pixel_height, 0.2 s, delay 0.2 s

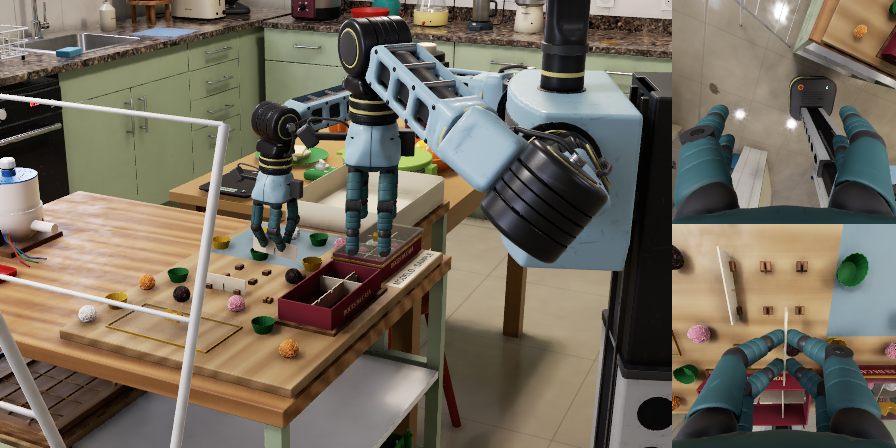R -110 608 1641, -4 100 2, 44 -1 90, 0, tips 19 -5 131, 19 9 131, -19 8 131, -19 -7 131. L 46 395 1116, 0 100 0, 11 0 99, 112, tips 19 66 131, 19 -66 131, -19 -66 131, -19 66 131. Base. Camera 708, 0 33 94, 100 0 0

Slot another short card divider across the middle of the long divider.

R325256108503500505500t500505497i500493497m500493497r500506497 L371226313500500500500 B500500500
